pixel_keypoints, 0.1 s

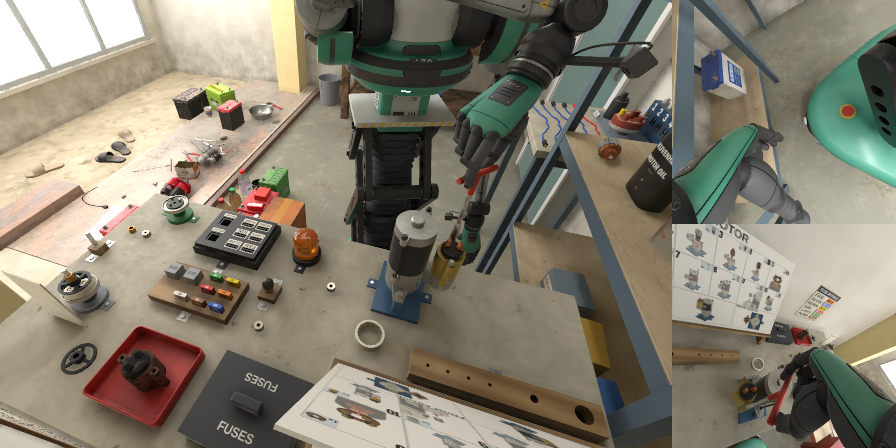R 227 -80 491, -1 72 69, -82 39 -42, 28, tips 5 17 123, 19 77 125, 6 44 70, -10 41 62, -22 39 56. L 497 102 1281, -3 30 95, -4 -95 30, 96, tips 15 12 123, 21 -106 124, 4 -106 125, -13 -107 122, -28 -104 102. Base. Camera 1447, 1 -72 -70

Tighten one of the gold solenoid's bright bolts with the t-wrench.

R671309501654416501629430503t510496501i497504500m500500500r500500502l500500501 L632525500 B500500500
